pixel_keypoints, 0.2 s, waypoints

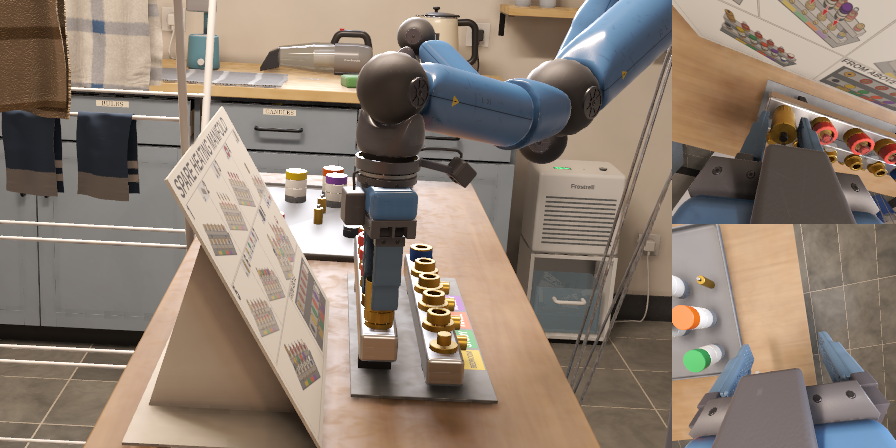R 72 -174 2093, -39 89 25, 2 -27 96, 94. L 48 73 1129, -5 96 26, -16 -27 95, 42. Base. Camera 1338, 5 -96 -27

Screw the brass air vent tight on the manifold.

R558291500 L549440500525587496560610505 B500500500
